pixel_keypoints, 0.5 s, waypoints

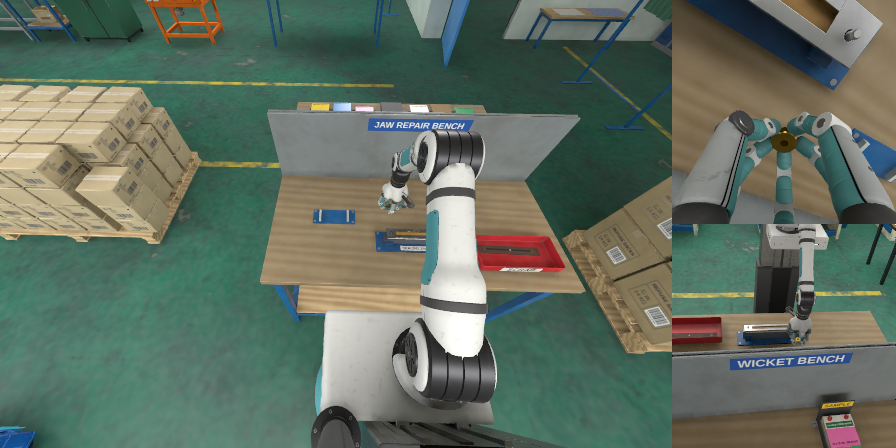R 239 -76 1066, 0 56 83, -90 -37 24, 24, tips 0 -19 146, 19 -6 146, 12 17 146, -11 16 146, -19 -6 146. Base. Camera 944, 0 -56 -83

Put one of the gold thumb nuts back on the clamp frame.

R562459440558484455552489435t500508495i489503494m492489493r508489494l512505493 B500500500
